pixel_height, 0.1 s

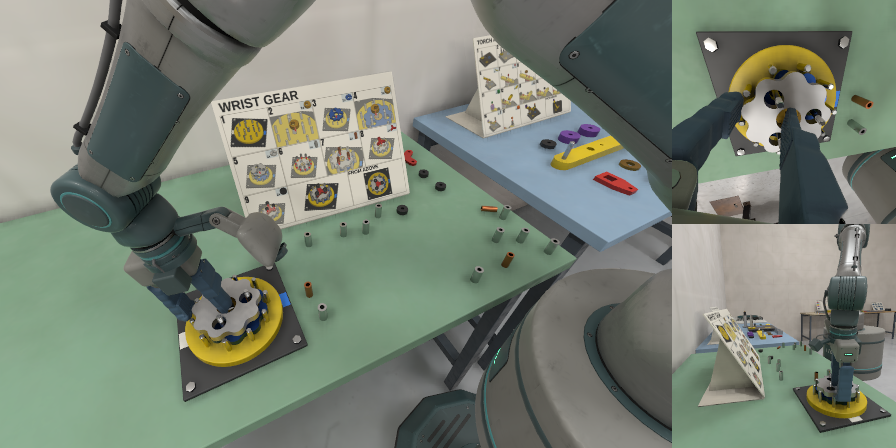R -209 435 272, 19 98 1, 98 -19 10, 50. Camera 499, -2 69 72, 100 4 0

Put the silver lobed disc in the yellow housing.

R219302066500500500496
